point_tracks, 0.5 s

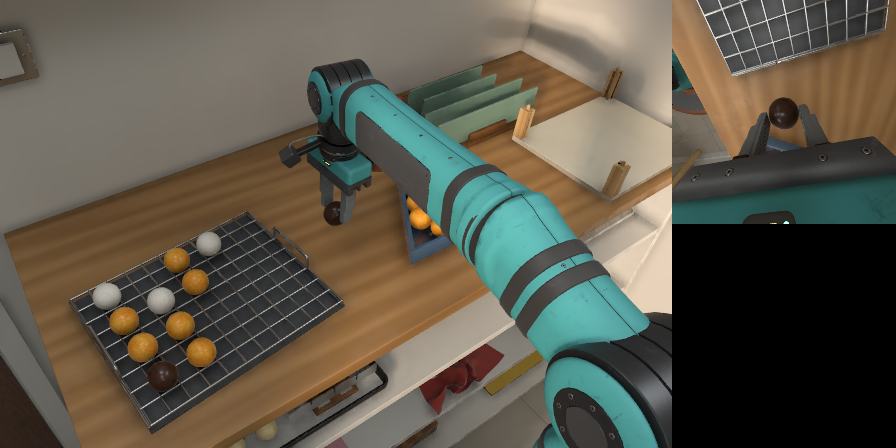R 1 -29 973, -3 72 69, -62 -56 55, 42. Camera 781, 2 -73 -69
0: (338.2, 149.3, 0.890)
1: (346.8, 215.9, 0.956)
2: (324.6, 196.5, 0.990)

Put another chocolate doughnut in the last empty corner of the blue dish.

0: (422.6, 147.0, 0.929)
1: (428.9, 208.8, 0.999)
2: (399.4, 194.8, 1.025)
